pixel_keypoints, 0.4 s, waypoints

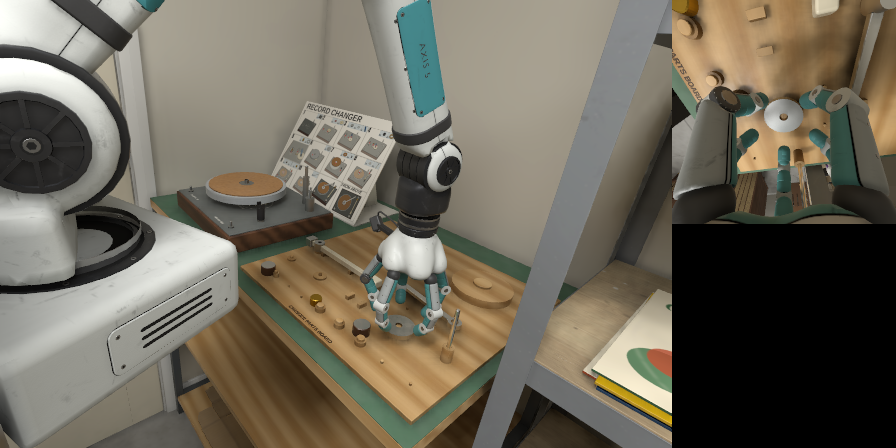R 109 144 644, -8 91 41, 91 24 -35, 70, tips 0 -43 147, 41 -13 147, 25 35 147, -25 35 147, -41 -13 147. Base. Camera 436, 8 -91 -41

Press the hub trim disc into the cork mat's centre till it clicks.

R575534502540617500589641504t500500500i500499500m500500500r499500500l500500500 B500500500
